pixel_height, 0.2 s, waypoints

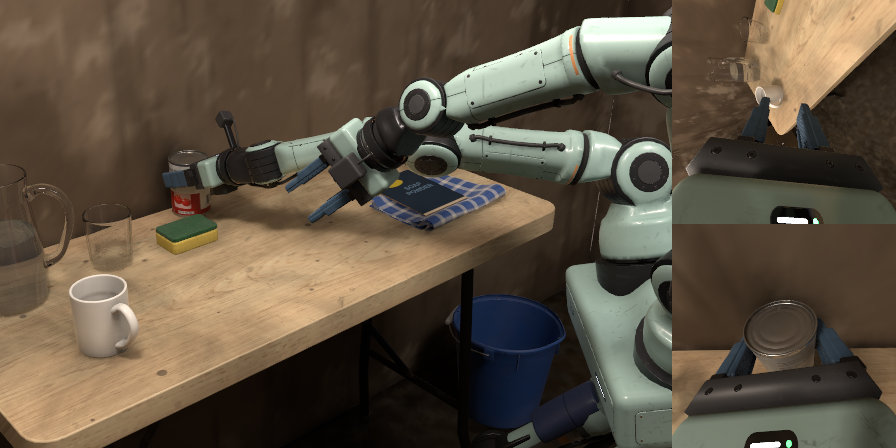R -278 630 1535, -73 34 60, 63 0 77, 78. L -32 469 1061, -68 67 31, 61 75 -27, 40. Camera 706, 0 43 90, 100 -1 0

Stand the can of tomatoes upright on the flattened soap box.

R187169082500499500490 L307197237
